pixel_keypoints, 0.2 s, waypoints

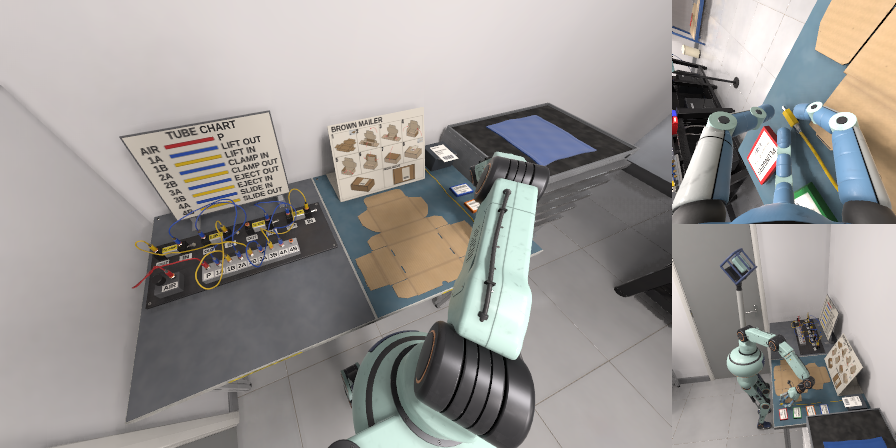R 572 69 799, 26 96 11, -23 -5 97, 27, tips 0 -21 147, 19 11 147, -18 11 147. Base. Head -20 53. Camera 709, 0 -60 -80

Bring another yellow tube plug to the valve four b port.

R652481506665531499651528512t500499500i500500501m501501500
